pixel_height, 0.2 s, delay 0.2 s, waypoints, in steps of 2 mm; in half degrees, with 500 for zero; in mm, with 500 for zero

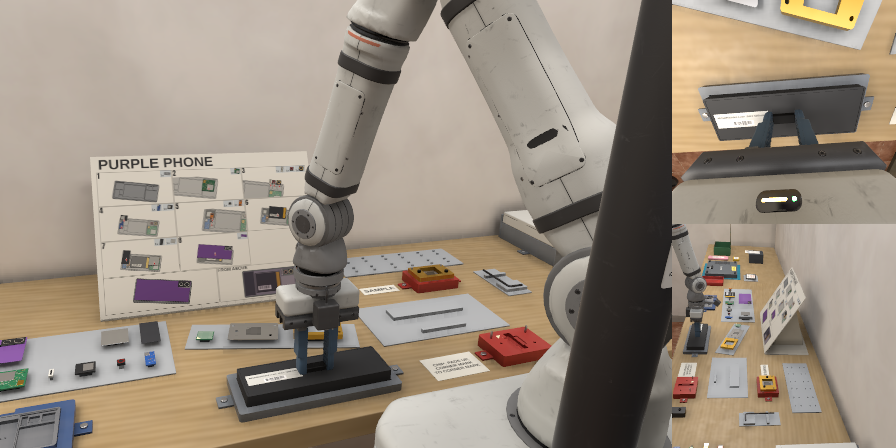R -10 458 722, 0 100 0, 93 0 37, 31. Camera 1299, 1 32 95, 100 -5 0

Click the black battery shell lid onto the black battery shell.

R314361421501501499507
